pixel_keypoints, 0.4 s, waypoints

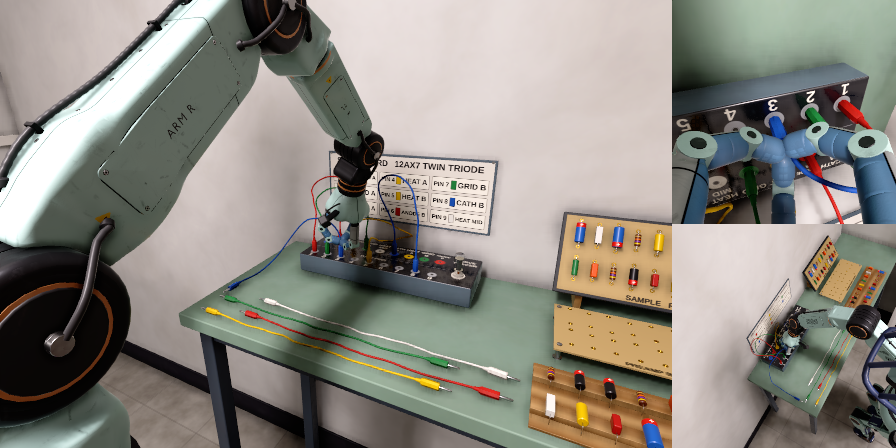R 12 45 890, -13 78 61, -43 -60 68, 0, tips 0 -7 131, 9 2 133, -6 3 133. Base. Camera 428, -3 -94 -34

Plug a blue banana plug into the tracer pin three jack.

R513456492508528486501514498t500491501i505506499m492506499 B500500500
